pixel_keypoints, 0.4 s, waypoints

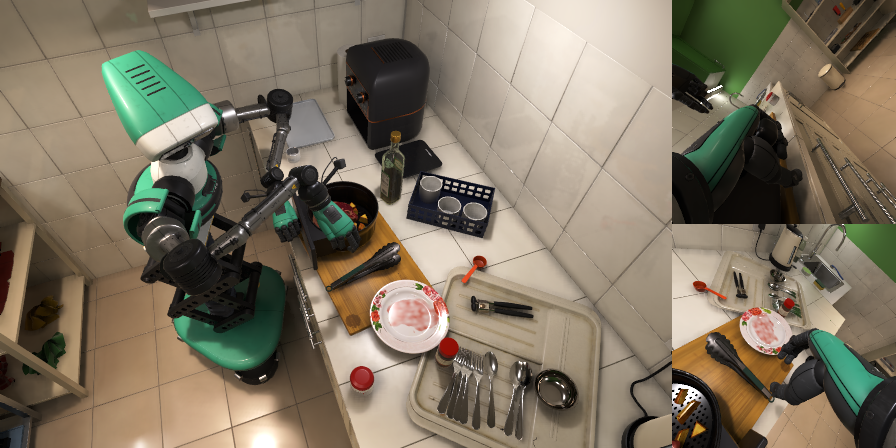R 25 42 1130, 13 56 82, 66 57 -49, 38, tips 15 20 124, 24 73 125, 7 73 125, -10 40 66, -22 39 59. L -149 65 1346, 31 84 44, -11 -43 90, 10, tips 15 -3 124, 19 -29 94, 6 -28 81, -8 -25 82, -19 -32 97. Base. Camera 1123, -4 -63 -77

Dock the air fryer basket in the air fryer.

R503484500500512502517532498t500500500i501500500m500500500r500500500l500500499 L437479495453524492453529499t500499501i500499494m500497494r500499492l503501499 B500500500
